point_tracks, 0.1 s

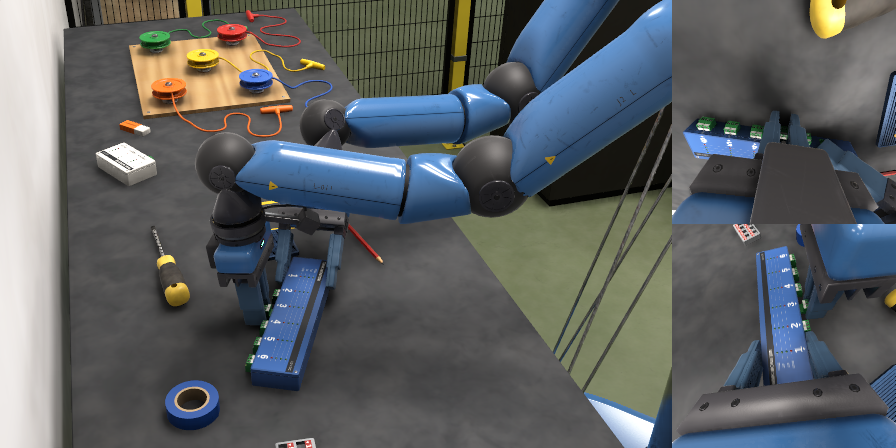R -41 74 1147, -12 97 -20, -99 -9 14, 60. L -106 116 1109, 12 85 52, 18 -53 83, 15. Base. Camera 1565, 0 -84 -54
0: (315.8, 193.3, 1.171)
1: (333.5, 279.2, 1.141)
2: (277.4, 273.6, 1.153)
10: (240.7, 234.6, 1.046)
11: (259.7, 301.5, 1.123)
12: (252.9, 317.4, 1.094)
base: (0.000, 0.000, 0.000)

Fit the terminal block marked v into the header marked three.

0: (315.2, 194.5, 1.173)
1: (328.6, 280.0, 1.144)
2: (279.4, 274.7, 1.154)
10: (241.4, 235.3, 1.046)
11: (259.6, 305.4, 1.117)
12: (255.7, 314.6, 1.100)
base: (0.000, 0.000, -0.001)
